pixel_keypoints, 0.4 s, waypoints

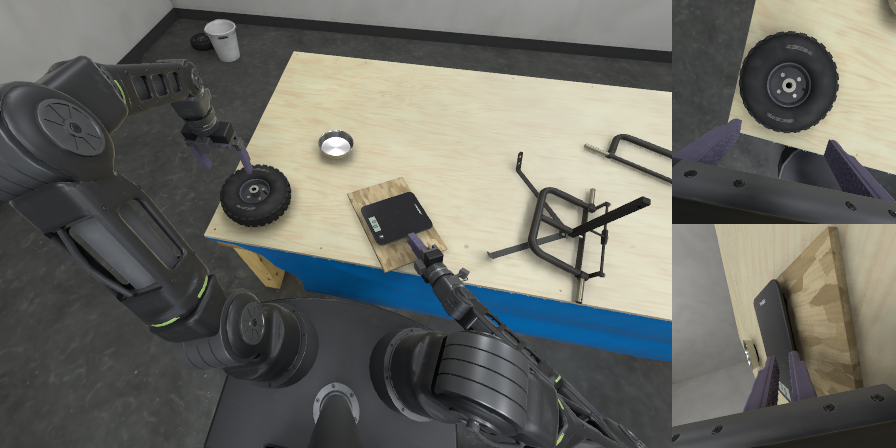R 255 52 879, -24 -58 78, 15 77 62, 16. L -307 -165 749, 1 46 89, 99 12 -7, 110. Camera 846, 0 -49 -87

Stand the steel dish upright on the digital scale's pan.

R615560428594511427592530444 L403366582433402584404404574
